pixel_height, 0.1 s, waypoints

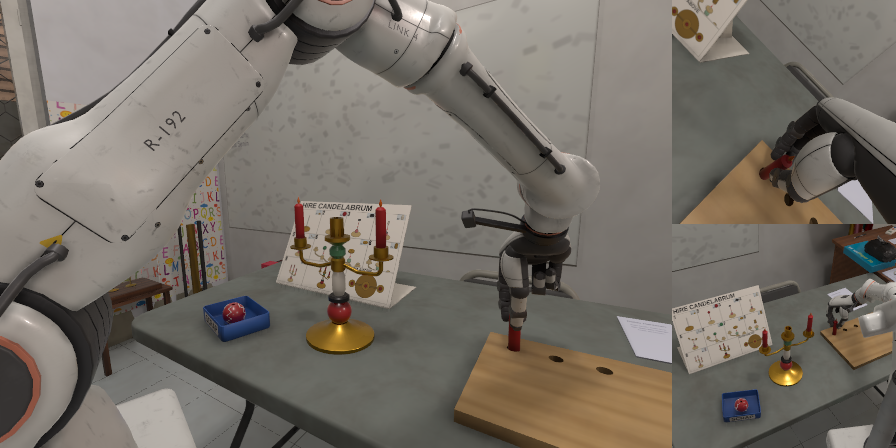R 335 289 613, 0 100 -1, 34 1 94, 11, tips 22 49 176, 34 81 178, 9 82 178, -14 58 86, -30 57 77. Base. Camera 378, 0 16 99, 100 3 0

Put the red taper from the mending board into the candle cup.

R507288139500500500489t501512496i499494498m500493497r499502495l500502496 B501501500
